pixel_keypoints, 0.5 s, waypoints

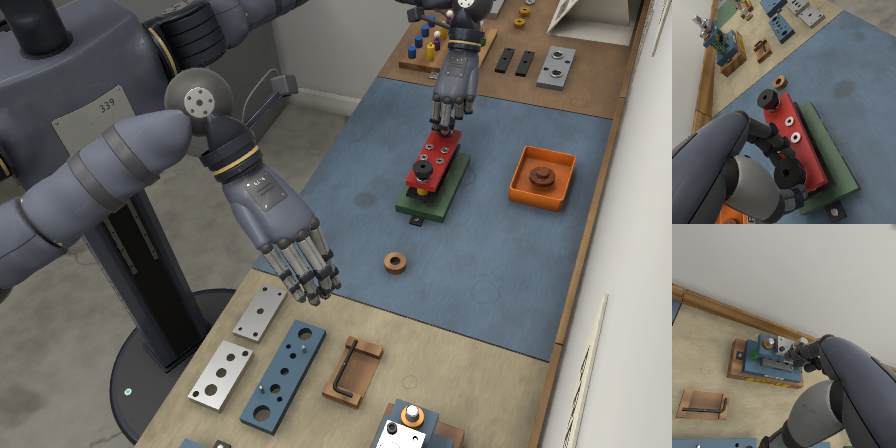R -46 41 780, 10 66 74, 68 50 -54, 96, tips 15 -12 123, 21 106 124, 4 106 125, -13 107 122, -28 104 102. L 212 -197 1223, 10 66 74, 37 -72 59, 30, tips 20 -24 124, 24 -68 125, 5 -68 125, -11 -43 56, -22 -42 51. Camera 915, -10 -66 -74

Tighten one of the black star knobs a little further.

R446446500 L610268499610338496605354503t495492498i500505499m501502500r500500500l500500500
